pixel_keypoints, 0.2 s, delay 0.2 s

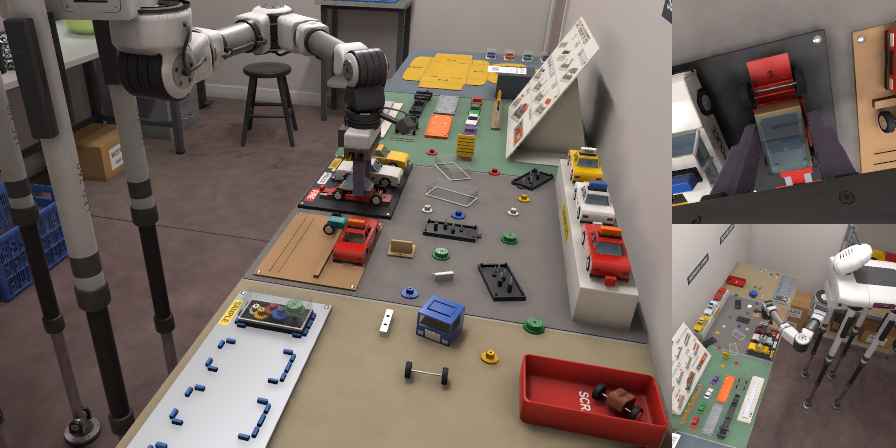R 50 -77 1157, -1 88 48, -26 46 -85, 41. Base. Camera 1322, 1 -88 -47

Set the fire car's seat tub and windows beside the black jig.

R526344496528426492522441500
